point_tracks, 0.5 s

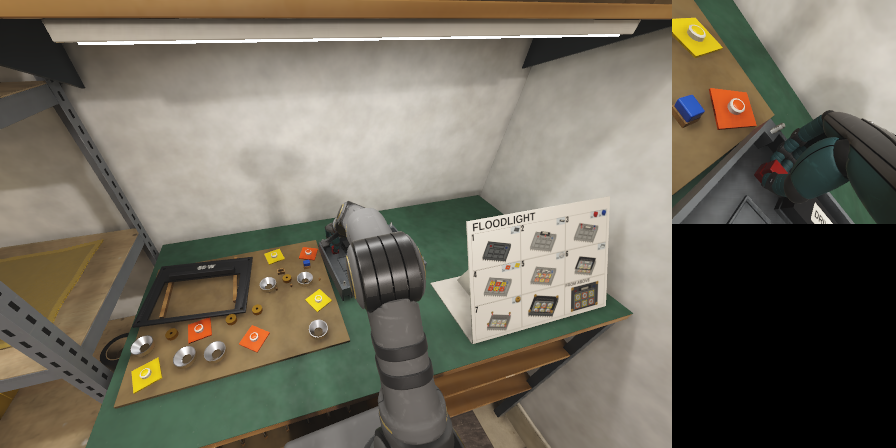R -6 72 824, 5 77 63, -42 -55 72, 9, tips 13 26 104, 17 49 105, 4 48 106. Base. Camera 619, 0 -79 -62
0: (330.8, 215.8, 0.749)
1: (335.1, 248.6, 0.814)
2: (331.3, 243.0, 0.835)
3: (0.013, 0.026, 0.104)
4: (0.017, 0.049, 0.105)
5: (0.004, 0.048, 0.106)
base: (0.000, 0.000, 0.000)

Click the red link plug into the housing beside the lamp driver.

0: (330.8, 220.6, 0.758)
1: (334.4, 251.8, 0.827)
2: (331.8, 247.9, 0.841)
3: (0.020, 0.072, 0.071)
4: (0.015, 0.019, 0.086)
5: (0.004, 0.029, 0.095)
